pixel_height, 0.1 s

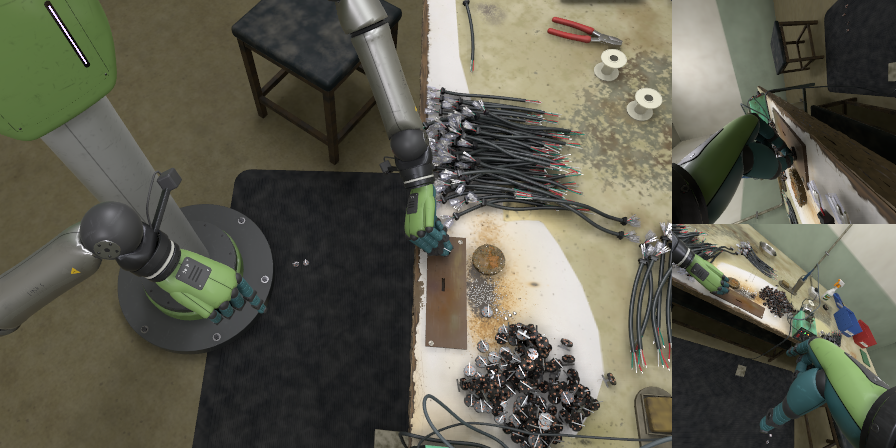R -205 801 269, 0 100 0, 94 0 -35, 72, tips 15 -12 123, 15 105 124, 6 44 75, -10 40 66, -22 39 60. L 172 1009 432, 69 58 -44, 54 0 84, 0, tips 15 -41 124, 16 -54 125, 6 -44 72, -10 -40 64, -21 -39 57. Camera 1031, -4 90 44, 100 5 0

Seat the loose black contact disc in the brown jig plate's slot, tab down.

R226295230500500500499t500500500i500500500m500499501r500500500l500500500 L444247022t500494499i501507499m500500497r500500497l501499498
